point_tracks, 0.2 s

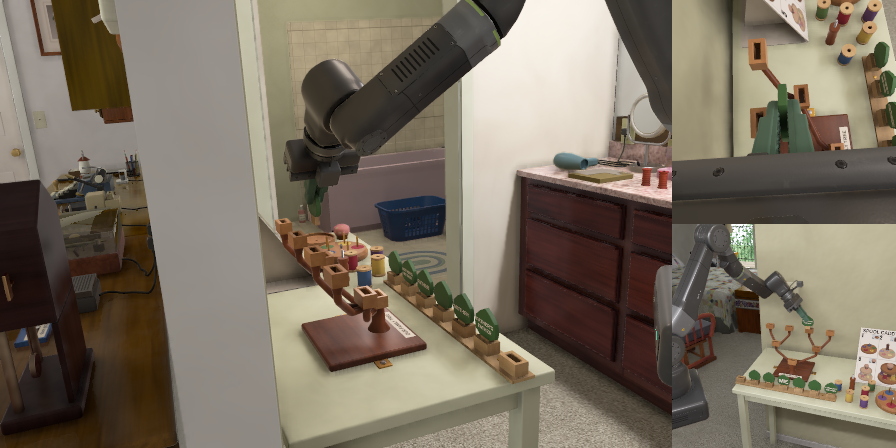R -37 -49 918, -16 58 80, 94 -15 30, 7. Base. Camera 448, -7 -96 -26
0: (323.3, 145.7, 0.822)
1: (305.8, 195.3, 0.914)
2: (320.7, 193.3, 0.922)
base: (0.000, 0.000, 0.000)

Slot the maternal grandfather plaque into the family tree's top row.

0: (319.3, 146.6, 0.820)
1: (304.0, 196.0, 0.913)
2: (315.4, 194.4, 0.919)
